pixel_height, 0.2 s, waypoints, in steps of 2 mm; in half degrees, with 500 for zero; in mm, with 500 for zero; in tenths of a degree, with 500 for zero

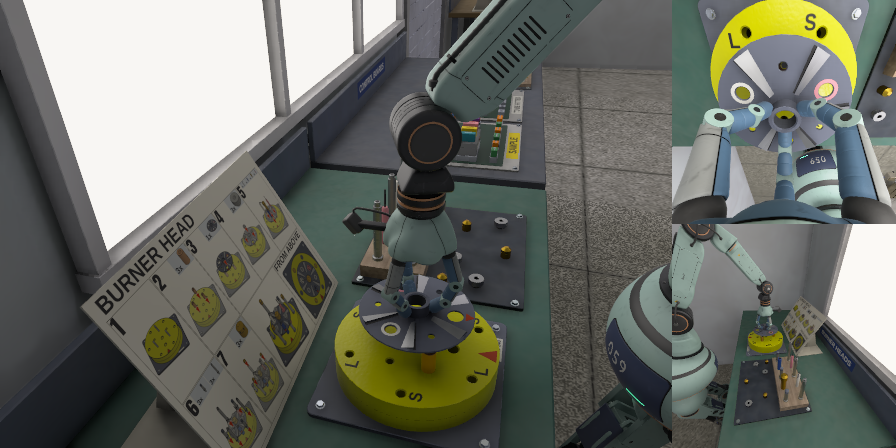R 90 465 561, 0 100 1, 75 0 66, 31, tips 0 -23 146, 21 12 146, -20 13 146. Base. Camera 1448, -3 51 86, 100 5 0

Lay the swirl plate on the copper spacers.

R416301490499504499486t500524487i469484480m531482479 B500499500
